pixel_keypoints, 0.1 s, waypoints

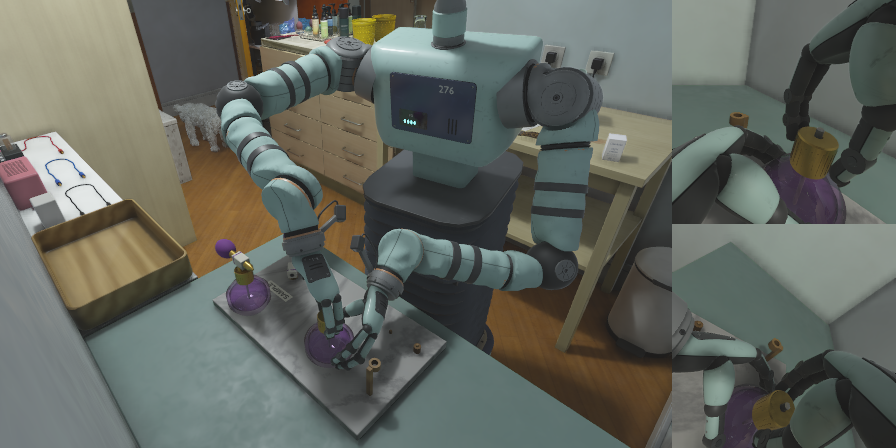R -14 149 652, 3 80 59, 35 54 -76, 39, tips 13 14 104, 18 65 105, 3 65 105. L -4 195 677, -80 58 15, -24 -55 80, 78, tips 13 13 102, 18 -77 106, 4 -78 106. Base. Camera 591, -4 -82 -57

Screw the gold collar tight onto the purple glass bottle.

R486555501473631483508648516t499500500i500500500m500500500 L555614500491648493502705510t498474505i499520500m500510500 B500500500
